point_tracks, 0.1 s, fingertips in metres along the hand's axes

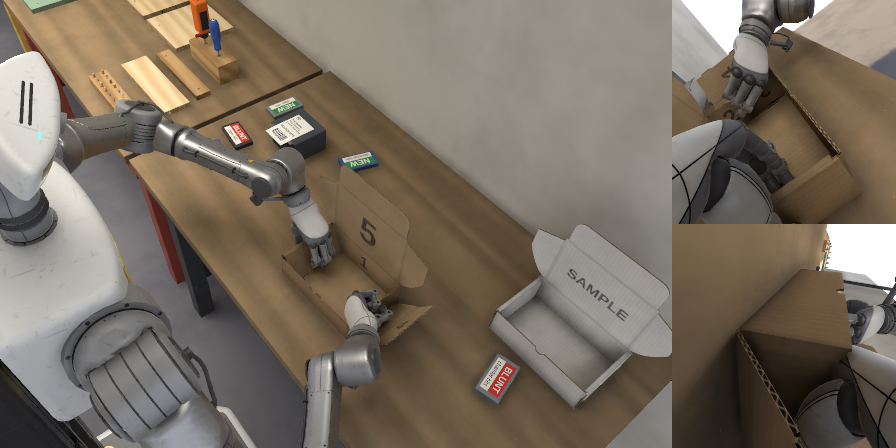R 106 184 1323, 67 -14 73, -63 -62 46, 0, tips 19 44 122, 20 58 124, 7 48 68, -11 47 60. L -67 74 1414, -5 61 79, -65 -62 44, 35, tips 15 -27 133, 25 -77 135, 6 -80 134, -11 -76 131. Base. Camera 1176, 3 -64 -77
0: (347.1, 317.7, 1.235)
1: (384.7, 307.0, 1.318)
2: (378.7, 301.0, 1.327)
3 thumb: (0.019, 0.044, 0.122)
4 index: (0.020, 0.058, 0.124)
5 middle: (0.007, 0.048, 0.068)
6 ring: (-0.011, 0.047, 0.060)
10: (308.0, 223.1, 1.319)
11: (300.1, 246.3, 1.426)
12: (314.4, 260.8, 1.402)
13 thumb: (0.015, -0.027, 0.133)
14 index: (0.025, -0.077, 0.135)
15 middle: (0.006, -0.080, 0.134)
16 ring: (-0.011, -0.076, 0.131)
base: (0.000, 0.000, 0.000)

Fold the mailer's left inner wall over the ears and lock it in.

0: (346.0, 322.1, 1.243)
1: (384.5, 309.1, 1.323)
2: (378.6, 303.0, 1.332)
3 thumb: (0.020, 0.052, 0.119)
4 index: (0.021, 0.050, 0.119)
10: (308.0, 225.7, 1.326)
11: (299.0, 246.5, 1.433)
12: (310.2, 259.3, 1.416)
13 thumb: (0.014, -0.035, 0.132)
14 index: (0.024, -0.072, 0.135)
15 middle: (0.006, -0.077, 0.134)
16 ring: (-0.011, -0.074, 0.131)
